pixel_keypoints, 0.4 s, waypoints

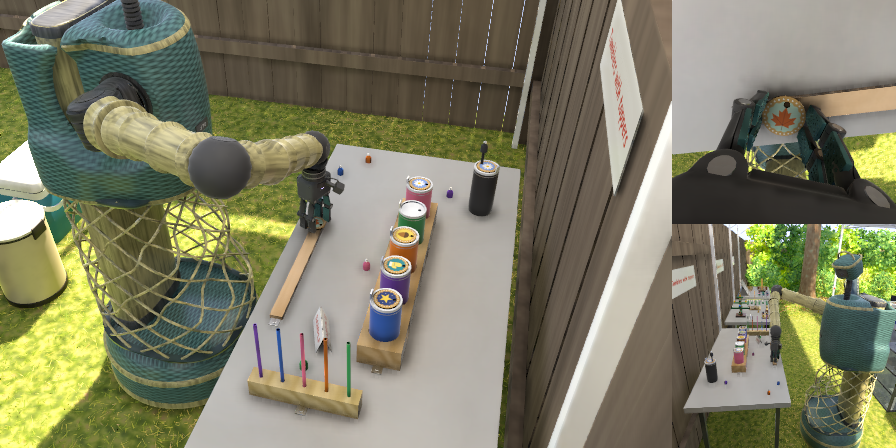R -57 -14 1784, 1 78 63, -63 49 -60, 51. Base. Camera 1147, -1 -78 -63

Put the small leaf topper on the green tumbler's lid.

R510395438516444441503462441 B500500500
